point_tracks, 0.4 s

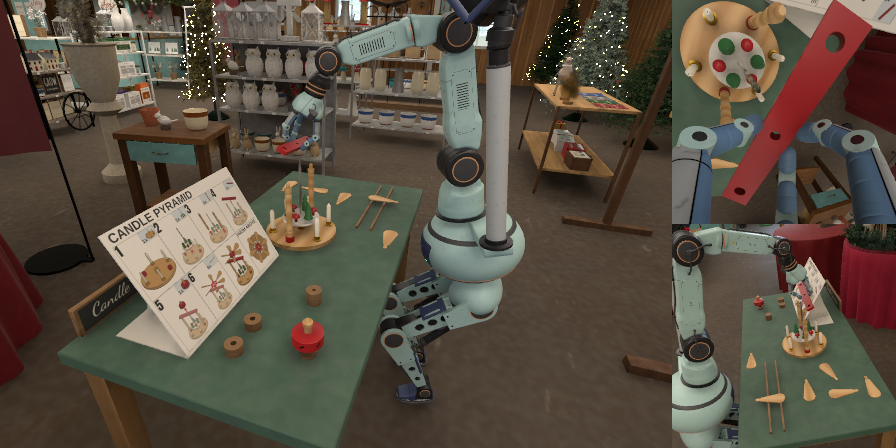R -126 -253 1145, -41 80 44, -86 -50 10, 30, tips 0 -31 147, 16 12 144, -14 12 144. Base. Camera 624, 2 -88 -47
0: (308.8, 103.4, 1.092)
1: (300.8, 144.2, 1.142)
2: (286.8, 136.3, 1.147)
3: (0.000, -0.031, 0.147)
4: (0.016, 0.012, 0.144)
5: (-0.014, 0.012, 0.144)
base: (0.000, 0.000, 0.000)

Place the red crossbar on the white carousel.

0: (298.0, 102.6, 1.072)
1: (300.6, 144.8, 1.123)
2: (289.7, 142.4, 1.131)
3: (0.000, -0.019, 0.144)
4: (0.014, 0.008, 0.142)
5: (-0.010, 0.003, 0.141)
